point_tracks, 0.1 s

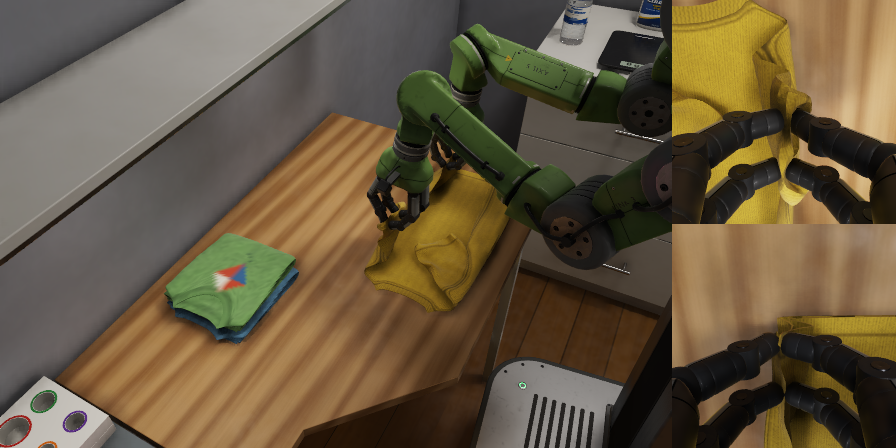R 242 -137 1253, -4 70 71, 86 38 -32, 0, tips 18 -9 145, 18 6 144, -18 7 144, -18 -8 144. L 105 -13 1071, -11 71 70, -82 -46 34, 0, tips 18 9 144, 18 -7 143, -18 -8 144, -18 8 144. Base. Camera 802, -4 -73 -68
0: (460.1, 110.9, 1.168)
1: (444.8, 156.6, 1.256)
2: (453.5, 159.9, 1.250)
3: (0.018, -0.009, 0.145)
4: (0.018, 0.006, 0.144)
5: (-0.018, 0.007, 0.144)
6: (-0.018, -0.008, 0.144)
10: (405.7, 164.1, 0.988)
11: (388.4, 213.2, 1.075)
12: (397.8, 218.2, 1.068)
13: (0.018, 0.009, 0.144)
14: (0.018, -0.007, 0.143)
15: (-0.018, -0.008, 0.144)
16: (-0.018, 0.008, 0.144)
base: (0.000, 0.000, 0.000)

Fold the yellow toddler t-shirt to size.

0: (465.0, 112.0, 1.164)
1: (447.9, 157.3, 1.253)
2: (456.6, 160.8, 1.247)
3: (0.018, 0.020, 0.126)
4: (0.018, -0.031, 0.116)
5: (-0.018, -0.030, 0.116)
6: (-0.018, 0.031, 0.115)
10: (417.7, 166.2, 0.980)
11: (397.4, 215.6, 1.066)
12: (407.4, 220.2, 1.061)
13: (0.018, -0.018, 0.127)
14: (0.018, 0.030, 0.116)
15: (-0.018, 0.030, 0.116)
16: (-0.018, -0.030, 0.117)
